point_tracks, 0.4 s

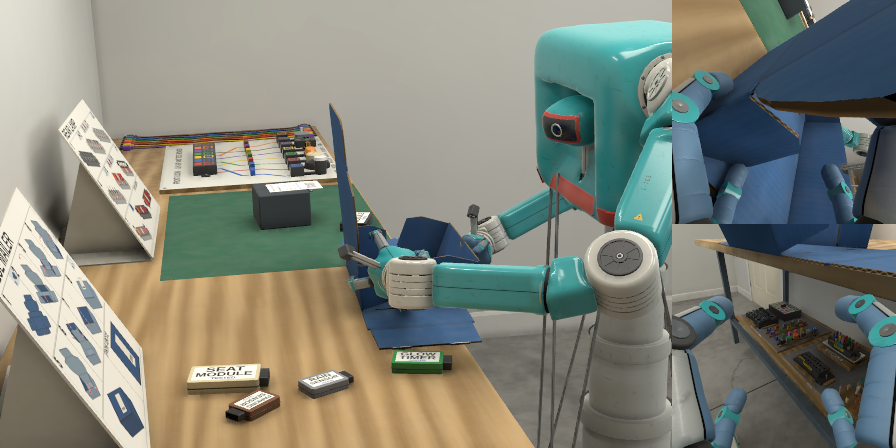R 241 87 2063, -42 29 -86, -59 63 50, 96, tips 0 -55 123, 55 0 123, 0 55 123, -55 0 123. L 81 72 1692, -13 -6 99, -35 -93 -10, 95, tips 0 55 123, 55 0 123, 0 -54 124, -55 0 124. Base. Camera 1372, -4 -97 -26
0: (475.5, 248.4, 2.166)
1: (476.5, 249.2, 2.033)
2: (438.1, 284.9, 2.092)
3: (0.000, -0.055, 0.123)
4: (0.055, 0.000, 0.123)
5: (0.000, 0.055, 0.123)
6: (-0.055, 0.000, 0.123)
10: (398.9, 275.0, 1.573)
11: (372.3, 234.1, 1.686)
12: (397.0, 300.0, 1.698)
13: (0.000, 0.055, 0.123)
14: (0.055, 0.000, 0.123)
15: (0.000, -0.054, 0.124)
16: (-0.055, 0.000, 0.124)
base: (0.000, 0.000, 0.000)

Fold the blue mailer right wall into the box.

0: (456.2, 242.0, 2.156)
1: (455.9, 242.4, 2.024)
2: (417.9, 278.6, 2.082)
4: (0.055, 0.000, 0.124)
6: (-0.055, 0.000, 0.124)
10: (401.1, 283.1, 1.575)
11: (371.2, 234.2, 1.687)
12: (402.7, 315.1, 1.701)
14: (0.049, 0.000, 0.123)
15: (0.000, -0.089, 0.109)
16: (-0.055, 0.000, 0.123)
